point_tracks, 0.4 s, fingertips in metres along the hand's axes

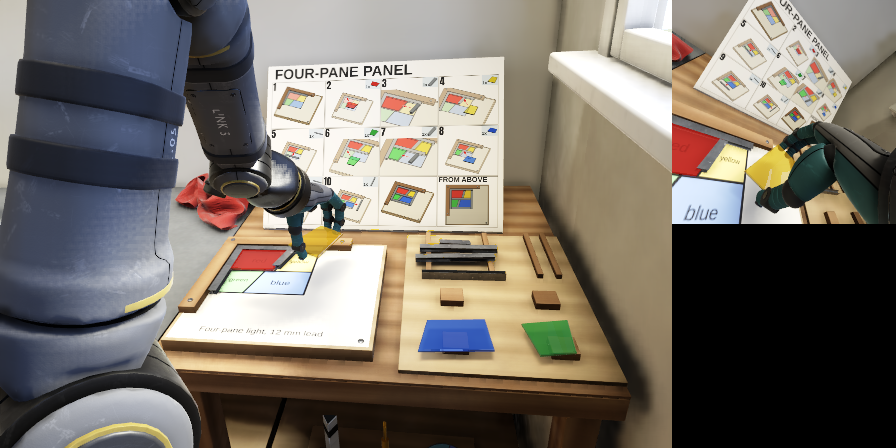R -26 20 721, 11 79 61, 60 -54 59, 53, tips 13 5 105, 20 71 105, 5 71 105. Base. Camera 1269, -7 -90 -44
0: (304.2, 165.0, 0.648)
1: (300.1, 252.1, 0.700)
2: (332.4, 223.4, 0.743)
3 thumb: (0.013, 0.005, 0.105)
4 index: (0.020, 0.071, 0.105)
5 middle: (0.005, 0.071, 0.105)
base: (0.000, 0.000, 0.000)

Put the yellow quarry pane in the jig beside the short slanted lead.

0: (289.2, 167.7, 0.681)
1: (292.8, 255.3, 0.712)
2: (304.2, 234.8, 0.762)
3 thumb: (0.013, 0.011, 0.105)
4 index: (0.020, 0.068, 0.105)
5 middle: (0.005, 0.069, 0.105)
